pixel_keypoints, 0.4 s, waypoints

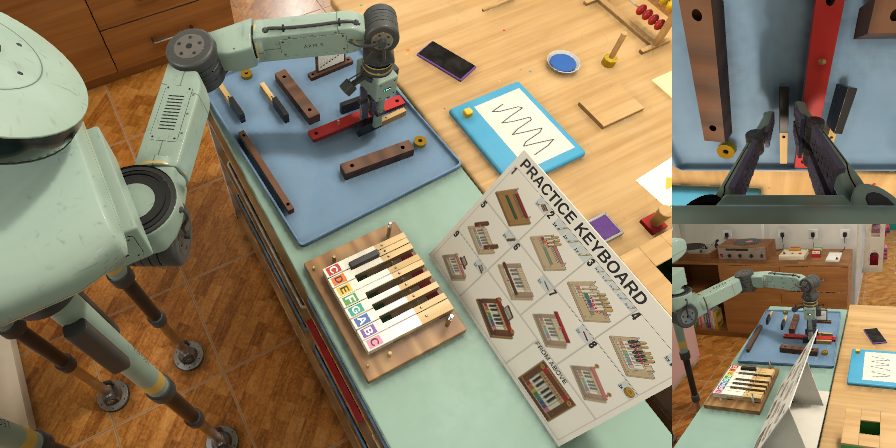R 86 -251 1261, 0 51 86, -51 -74 44, 24. Base. Camera 1012, 0 -51 -86

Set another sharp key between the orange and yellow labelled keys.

R539284505 B500500500
